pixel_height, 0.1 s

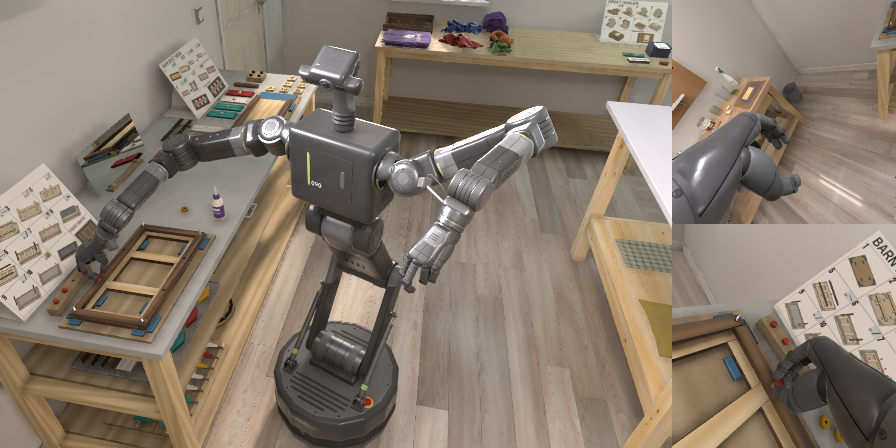R -708 1055 1088, -1 100 3, -95 0 -32, 6, tips 15 35 124, 24 55 125, 6 56 126, -10 43 56, -22 42 51. L 189 757 776, 0 100 0, 75 0 66, 46, tips 15 -16 124, 24 -77 125, 6 -77 125, -10 -40 66, -22 -39 60. Base. Camera 1119, 1 62 79, 100 -1 0

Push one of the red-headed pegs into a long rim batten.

R097275057500500500494t499512496i499495498m500493496r500500500l501499500 L418278362500500500501t500500500i500501500m500500500r500500500l500500499 B500500500
